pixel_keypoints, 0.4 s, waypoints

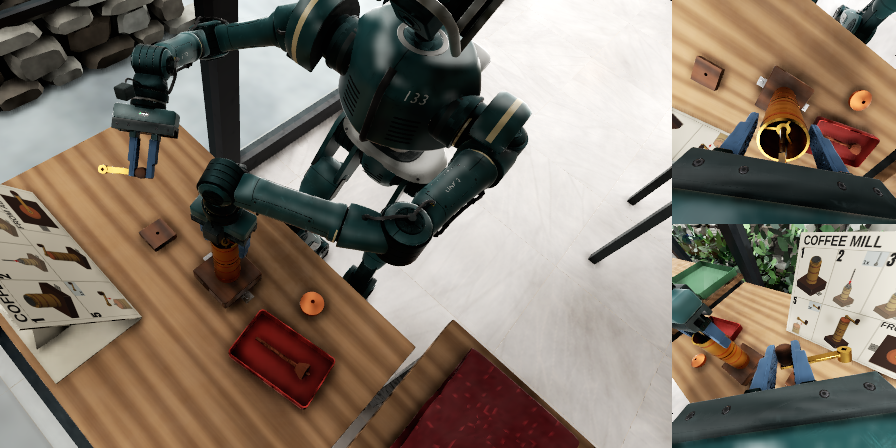R -375 -102 866, -12 99 5, -98 -12 -15, 20. L -219 37 892, -18 50 85, 89 45 -8, 69. Base. Camera 1754, 17 -50 -85

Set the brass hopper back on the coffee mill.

R313327501312421499301419502 L386478499411517519367535478 B500500500
